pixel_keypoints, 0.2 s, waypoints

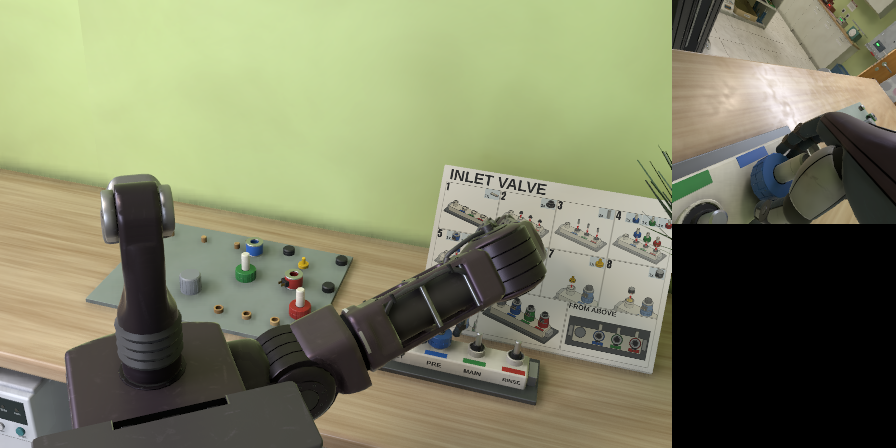R 178 186 1301, -6 85 53, -97 7 -21, 48, tips 13 9 105, 20 69 106, 5 69 106, -9 34 55, -18 33 50. Base. Camera 877, 5 -86 -51

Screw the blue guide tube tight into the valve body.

R611576500622658500582664500t500500500i500500500m500500500r500500500l500500500 B500500500
